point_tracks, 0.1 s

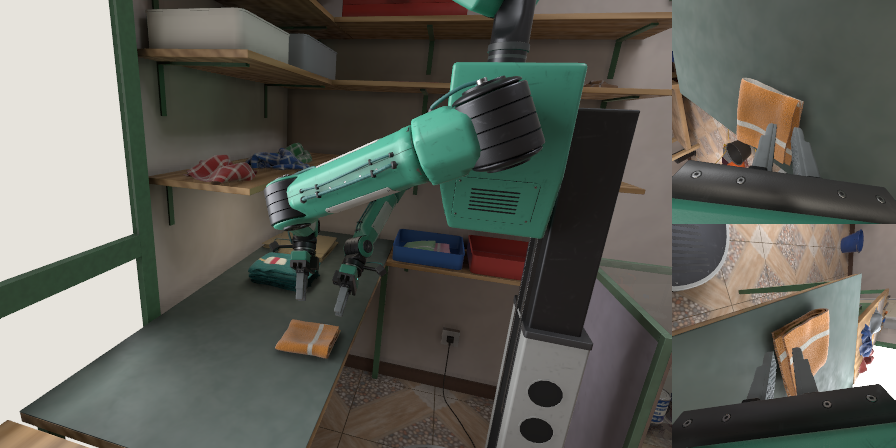R 9 246 1063, -29 82 -49, -11 -54 -83, 21. L -100 206 1063, -4 95 -30, 17 30 94, 19. Base. Camera 1387, 5 -96 -28
0: (349.7, 272.0, 1.122)
1: (338.9, 311.6, 1.080)
2: (337.4, 306.6, 1.046)
10: (302.8, 254.0, 1.099)
11: (301.9, 295.8, 1.081)
12: (298.3, 294.2, 1.045)
base: (0.000, 0.000, 0.000)

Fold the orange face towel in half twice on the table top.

0: (352.2, 269.9, 1.108)
1: (340.5, 310.0, 1.076)
2: (340.1, 306.2, 1.038)
10: (302.3, 253.8, 1.081)
11: (301.9, 296.2, 1.070)
12: (299.2, 295.2, 1.031)
